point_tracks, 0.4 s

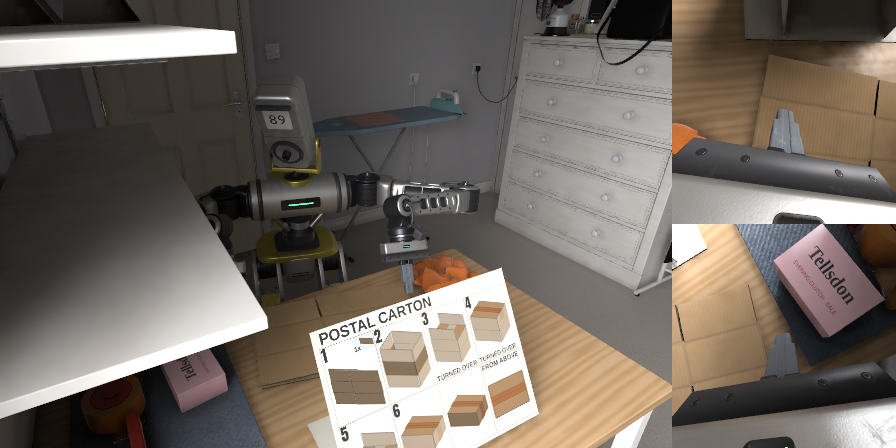R -258 213 1014, 12 99 -5, -98 11 -17, 0. L 184 163 1092, 12 99 -6, -98 11 -17, 0. Base. Camera 1495, -2 -90 -44
0: (219.9, 262.9, 1.020)
1: (229.6, 313.2, 1.016)
2: (220.9, 314.4, 1.012)
10: (401.7, 240.4, 1.099)
11: (404.1, 288.1, 1.090)
12: (411.6, 287.1, 1.094)
base: (0.000, 0.000, 0.000)

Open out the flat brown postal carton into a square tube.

0: (220.4, 262.9, 1.020)
1: (230.2, 313.2, 1.016)
2: (221.5, 314.4, 1.012)
10: (402.2, 240.3, 1.100)
11: (404.6, 287.9, 1.091)
12: (412.1, 286.9, 1.095)
base: (0.000, 0.000, 0.137)
